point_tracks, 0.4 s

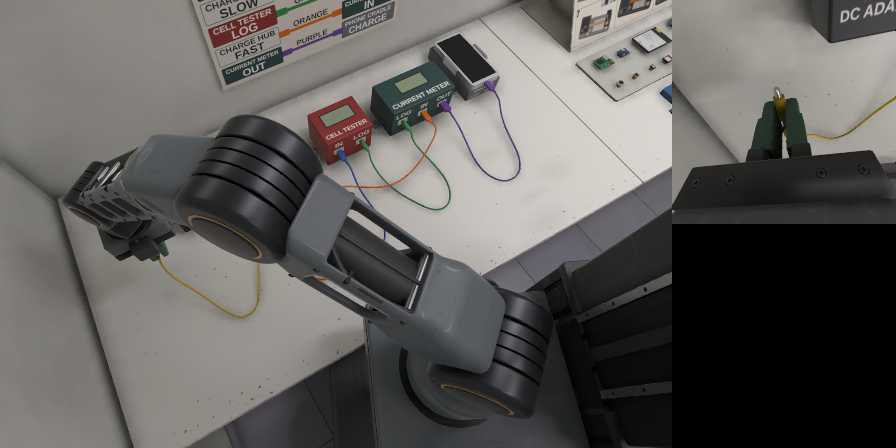R -319 41 755, 1 43 90, 88 -44 19, 9. Base. Camera 793, -1 -43 -90
0: (123.3, 216.3, 0.646)
1: (146.8, 249.9, 0.752)
2: (162.3, 242.6, 0.757)
base: (0.000, 0.000, 0.000)

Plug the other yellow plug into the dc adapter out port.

0: (135.7, 212.8, 0.657)
1: (159.4, 245.3, 0.764)
2: (170.1, 240.3, 0.768)
